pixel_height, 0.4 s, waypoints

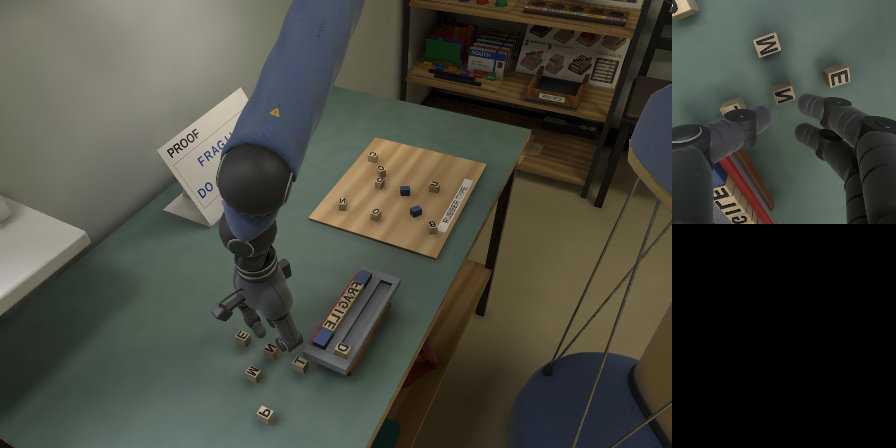R -137 740 567, 0 99 11, -64 -8 76, 22, tips 0 -23 176, 15 22 178, -15 22 178. Camera 797, -3 66 75, 100 4 0

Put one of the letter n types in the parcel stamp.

R273342030489505505502t500499500i500501500m500502500
